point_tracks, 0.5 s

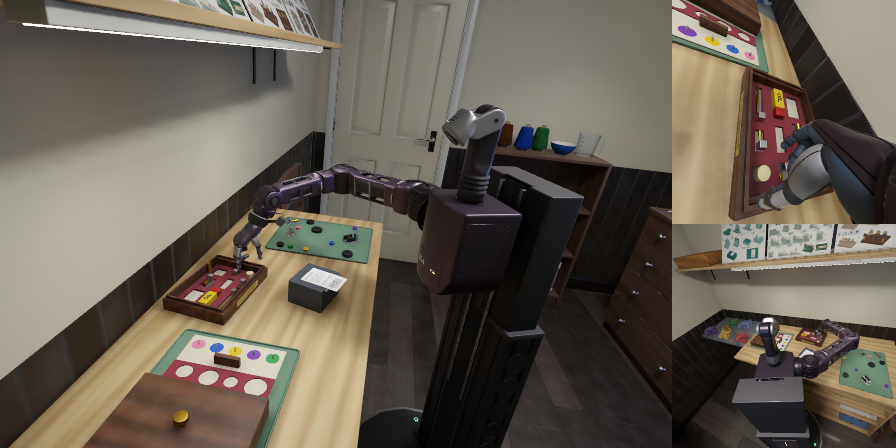R -264 110 1162, 4 88 48, -81 31 -50, 43, tips 13 4 106, 18 77 107, 4 42 87, -9 34 55, -18 32 50. Base. Camera 669, 8 -91 -41
0: (242.4, 224.7, 1.104)
1: (257.7, 255.5, 1.178)
2: (238.8, 262.9, 1.146)
3: (0.013, 0.004, 0.106)
4: (0.018, 0.077, 0.107)
5: (0.004, 0.042, 0.087)
6: (-0.009, 0.034, 0.055)
7: (-0.018, 0.032, 0.050)
base: (0.000, 0.000, 0.000)

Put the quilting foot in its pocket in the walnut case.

0: (242.6, 224.6, 1.105)
1: (260.3, 254.5, 1.182)
2: (236.5, 263.7, 1.143)
3: (0.013, -0.006, 0.104)
4: (0.013, 0.086, 0.105)
5: (0.005, 0.036, 0.064)
7: (-0.018, 0.033, 0.050)
